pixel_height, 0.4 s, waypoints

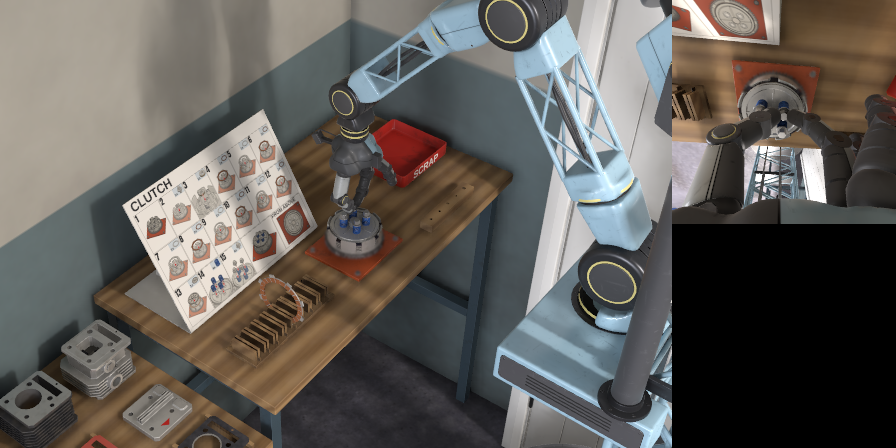R 49 1372 1698, 0 100 0, 58 -1 82, 7, tips 0 -16 175, 30 110 168, 0 14 178, -30 109 168. Base. Camera 1486, 1 65 76, 100 -1 0

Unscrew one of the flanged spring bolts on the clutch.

R352200114500407500493t500508497i500488507m500487495r500488507 B500500500
